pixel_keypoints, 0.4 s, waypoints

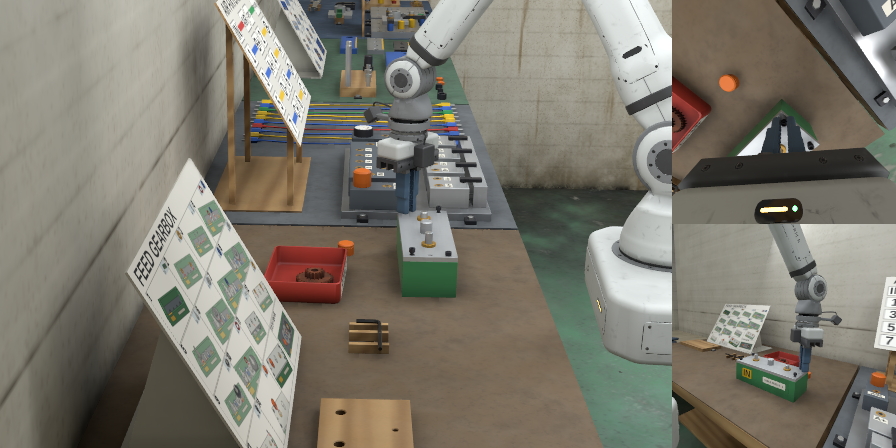R 121 -32 1921, -1 94 33, 68 -24 70, 9. Base. Camera 672, 1 -95 -33

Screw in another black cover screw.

R570369500562470506573471495 B500500500
